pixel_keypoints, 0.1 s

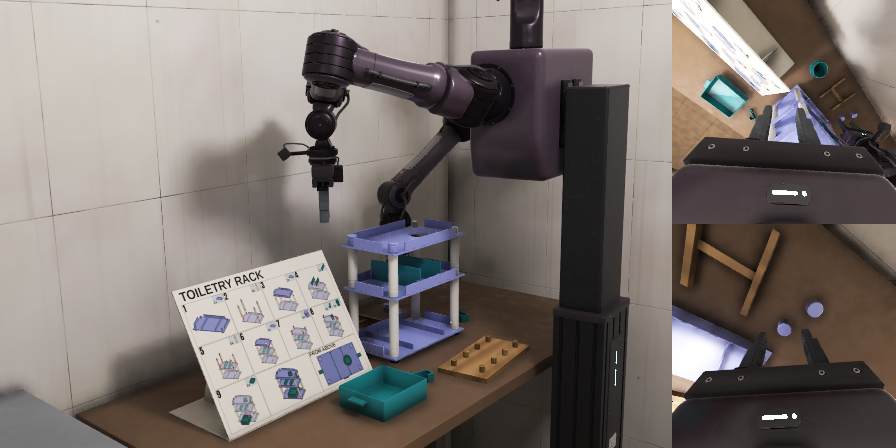R 165 200 2105, 3 98 20, 14 -21 97, 50. L -26 -20 1756, 3 98 21, 1 -21 98, 34. Base. Camera 685, -3 -98 -20

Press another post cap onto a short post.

R559544500558613500560602500 L486408500 B500500500
